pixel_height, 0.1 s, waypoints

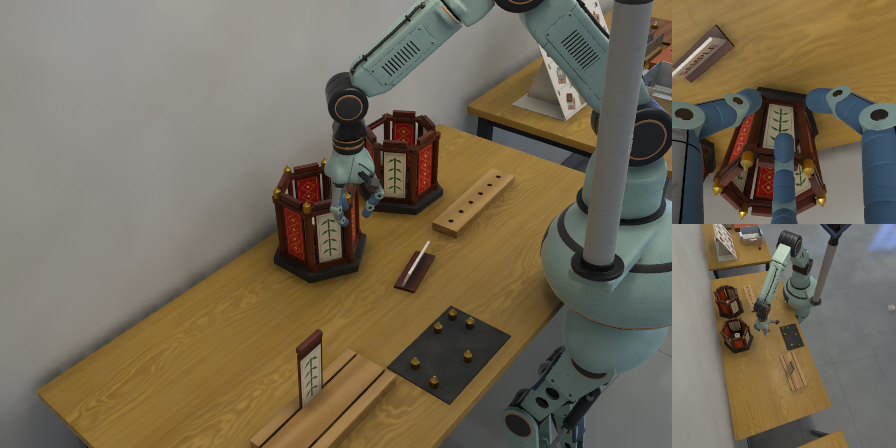R -5 814 1158, 0 100 2, -100 0 2, 40, tips 0 -28 147, 25 14 147, -24 14 146. Base. Camera 1069, -3 59 81, 100 4 0

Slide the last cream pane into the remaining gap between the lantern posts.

R341239245499496500501t500500500i500500500m500500500 B500500500
